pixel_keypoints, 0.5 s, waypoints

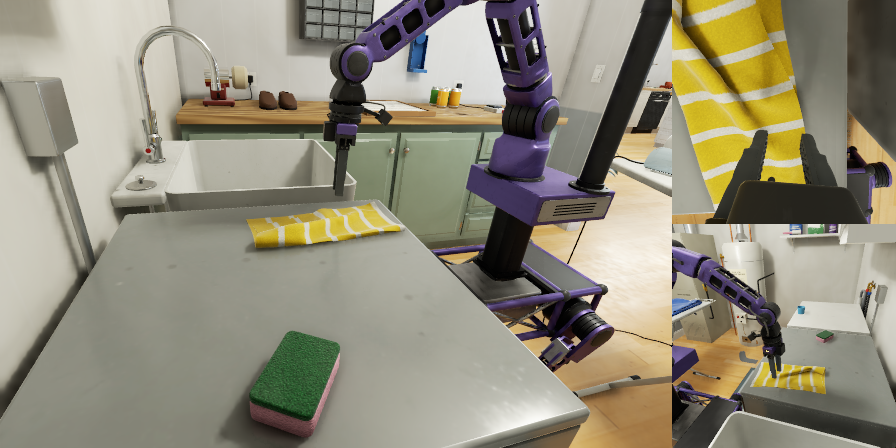R 5 -79 745, -9 91 40, -10 -41 91, 31. Camera 319, 5 -90 -44

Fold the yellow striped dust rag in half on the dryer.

R471363459475457455459446449
